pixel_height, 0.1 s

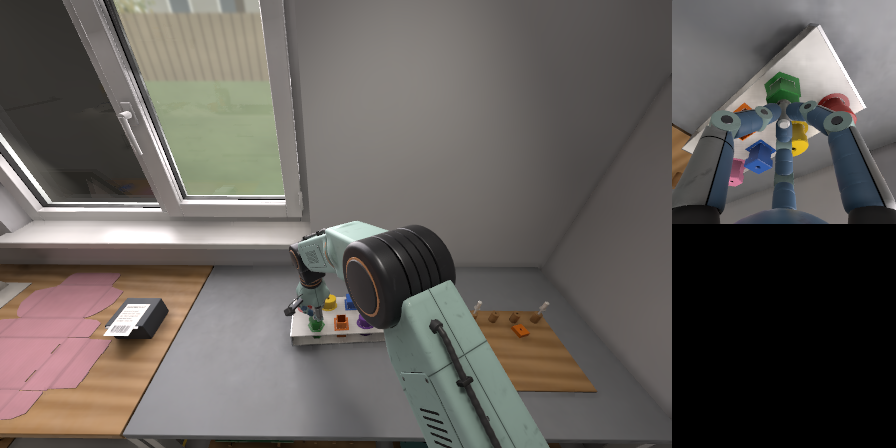R -63 674 474, 2 100 4, -39 -3 92, 7, tips 0 -12 146, 10 5 146, -9 5 146. Base. Camera 799, 0 58 81, 100 0 0

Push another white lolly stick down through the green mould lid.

R314312125500500500501t500498500i501501500m499501500 B500500500
